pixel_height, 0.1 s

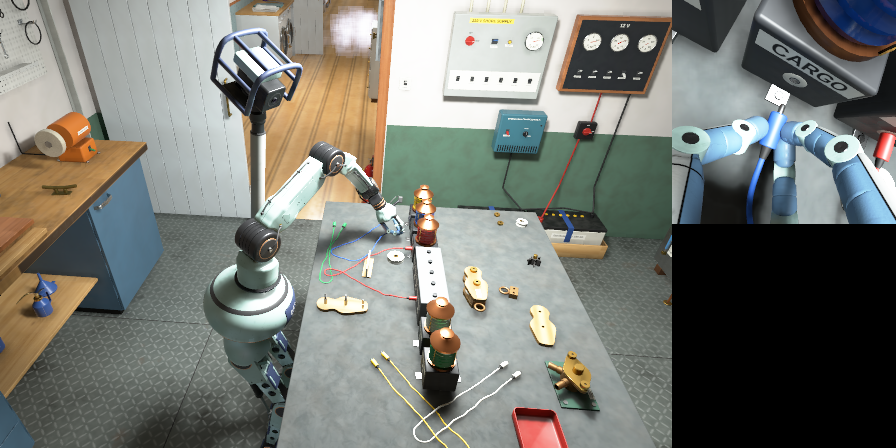R 289 1150 1617, 58 81 -11, -11 -5 -99, 7, tips 0 -23 145, 7 1 147, -4 3 146. Base. Camera 1196, 1 57 82, 100 -1 0

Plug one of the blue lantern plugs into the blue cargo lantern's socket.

R398231047500500500506t500512495i479490485m517490487 B500500500
